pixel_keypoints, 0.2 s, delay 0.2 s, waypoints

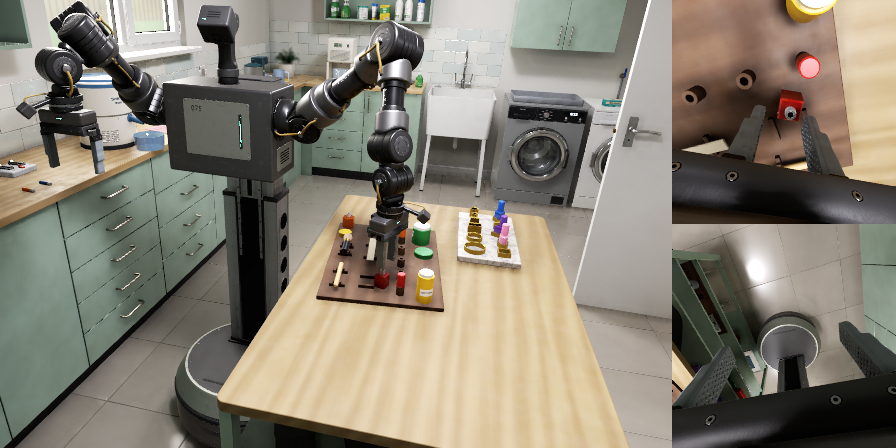R -572 -131 1104, -3 92 40, -96 -15 25, 110. L 126 87 1254, -3 91 40, -61 30 -73, 40. Base. Camera 665, 3 -92 -40

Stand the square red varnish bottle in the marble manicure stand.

R232329500 L549489498540561497552547498 B500500501
